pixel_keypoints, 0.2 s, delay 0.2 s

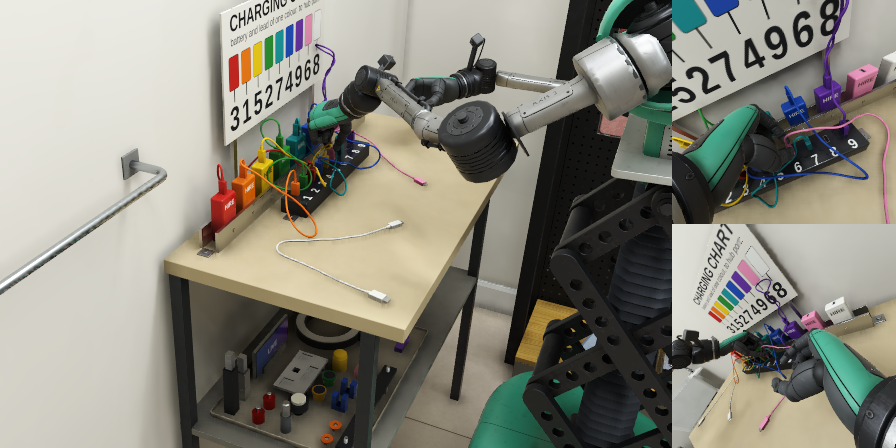R 169 -255 1729, -40 61 -68, -92 -23 33, 14, tips 15 26 124, 15 67 125, 7 43 74, -10 40 66, -21 39 59. L -9 -164 1639, 3 68 73, 91 28 -30, 0, tips 16 -37 124, 16 -57 124, 7 -43 71, -10 -41 63, -22 -40 57. Base. Camera 744, 4 -87 -50

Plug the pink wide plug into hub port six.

R594283500585326500567321501t500500500i500500500m500500500r500500500l501500499 L492319503499391502490387502t500496499i500503499m500500500r500500501l500500500 B500500500
